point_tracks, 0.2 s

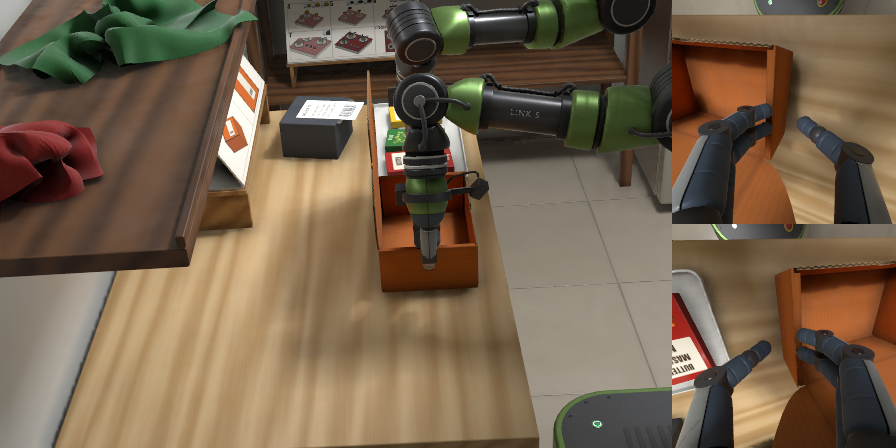R 140 -99 1730, 7 96 26, -4 27 -96, 28, tips 0 -23 145, 12 22 146, -12 22 146. L 134 36 1505, 8 67 74, -1 74 -67, 27, tips 0 23 146, 12 -21 148, -12 -21 148. Base. Camera 912, -8 -85 -52
0: (414.9, 92.2, 1.698)
1: (418.3, 160.7, 1.753)
2: (419.3, 166.8, 1.706)
3: (0.000, -0.023, 0.145)
4: (0.012, 0.022, 0.146)
5: (-0.012, 0.022, 0.146)
10: (425.4, 190.7, 1.416)
11: (427.9, 260.1, 1.489)
12: (426.1, 235.5, 1.520)
13: (0.000, 0.023, 0.146)
14: (0.012, -0.021, 0.148)
15: (-0.012, -0.021, 0.148)
base: (0.000, 0.000, 0.000)

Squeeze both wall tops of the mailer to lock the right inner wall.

0: (413.8, 81.1, 1.688)
1: (417.1, 149.4, 1.748)
2: (418.2, 156.6, 1.696)
3: (0.000, -0.028, 0.145)
4: (0.012, 0.026, 0.146)
5: (-0.012, 0.027, 0.146)
10: (426.8, 175.7, 1.404)
11: (428.7, 247.9, 1.475)
12: (426.9, 221.1, 1.510)
13: (0.000, 0.024, 0.146)
14: (0.012, -0.023, 0.147)
15: (-0.012, -0.029, 0.149)
